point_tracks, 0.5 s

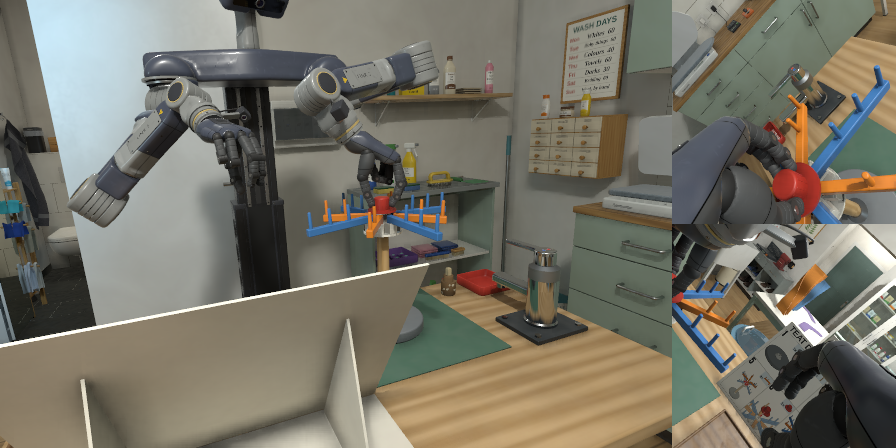R -161 -75 701, 24 97 -4, 66 -19 -72, 37, tips 15 21 124, 24 72 125, 7 72 125, -10 40 66, -21 39 59. L 90 -47 756, 5 97 24, -99 8 -10, 23, tips 15 -27 125, 23 -66 126, 6 -65 125, -10 -40 62, -21 -39 56. Base. Camera 402, -5 -97 -23
0: (230.9, 118.6, 0.705)
1: (238.8, 186.1, 0.721)
2: (254.4, 177.6, 0.680)
3: (0.015, 0.021, 0.124)
4: (0.024, 0.072, 0.125)
5: (0.007, 0.072, 0.125)
6: (-0.010, 0.040, 0.066)
7: (-0.021, 0.039, 0.059)
10: (379.2, 136.5, 0.728)
11: (369.9, 199.9, 0.754)
12: (391.4, 198.3, 0.759)
13: (0.015, -0.027, 0.125)
14: (0.023, -0.066, 0.126)
15: (0.006, -0.065, 0.125)
16: (-0.010, -0.040, 0.062)
17: (-0.021, -0.039, 0.056)
base: (0.000, 0.000, 0.000)

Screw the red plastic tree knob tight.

0: (231.2, 118.9, 0.705)
1: (239.1, 186.4, 0.722)
2: (254.6, 178.0, 0.681)
10: (379.8, 137.0, 0.729)
11: (375.7, 198.8, 0.767)
12: (386.7, 200.2, 0.747)
13: (0.016, -0.044, 0.120)
14: (0.023, -0.058, 0.123)
15: (0.006, -0.058, 0.123)
16: (-0.010, -0.041, 0.058)
17: (-0.021, -0.041, 0.052)
